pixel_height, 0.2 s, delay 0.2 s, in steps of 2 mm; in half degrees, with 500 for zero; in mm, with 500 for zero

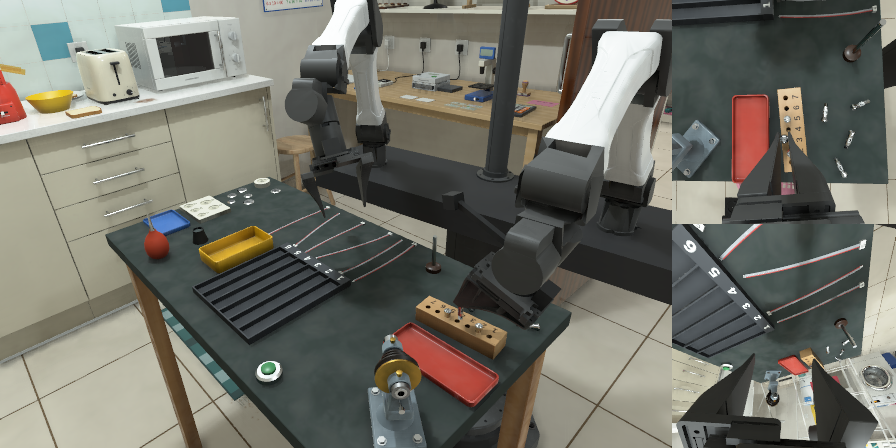R -7 376 764, 21 86 -47, 97 -15 17, 75. L 166 431 545, -28 93 25, 69 2 72, 11. Camera 1311, -3 47 88, 100 5 0

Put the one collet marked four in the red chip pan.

R343205467500500500499 L459303440476509482498
